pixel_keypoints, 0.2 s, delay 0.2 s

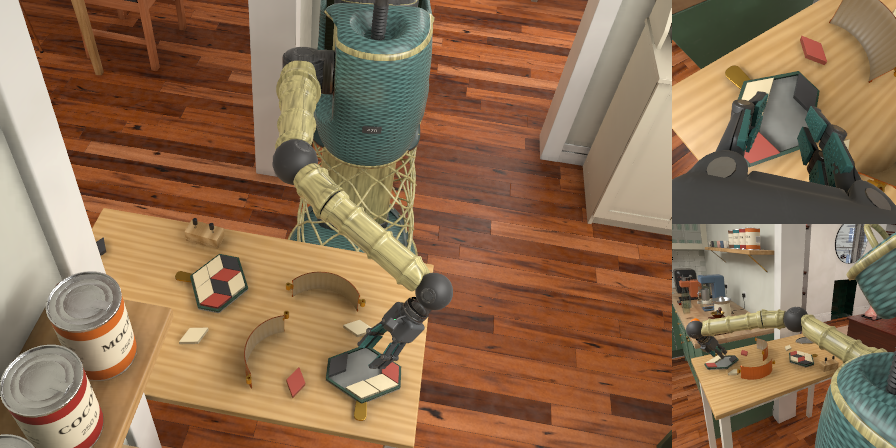R 94 316 1714, -58 69 43, -40 -70 59, 52. Camera 2456, 5 -66 -75

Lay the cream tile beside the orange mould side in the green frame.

R540604521527667533516632533
